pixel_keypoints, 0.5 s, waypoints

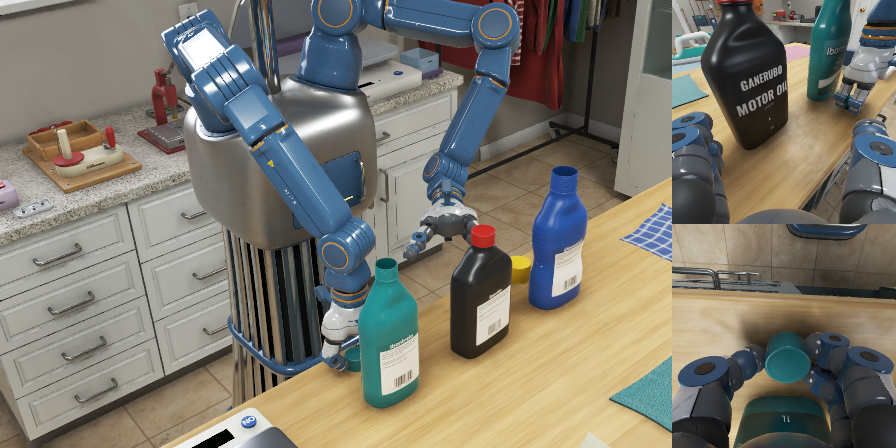R 31 221 1316, 6 87 49, 80 -34 49, 30, tips 0 -26 115, 15 26 117, -15 26 117. L 208 48 1414, -6 68 -73, -99 2 10, 115, tips 0 72 116, 15 -70 118, -15 -70 118. Camera 1765, -7 -87 -49

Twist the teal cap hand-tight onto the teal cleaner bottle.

R512588492508683495523671490t500516492i500487495m500487495 L610472500t500500500i500500500m500500500
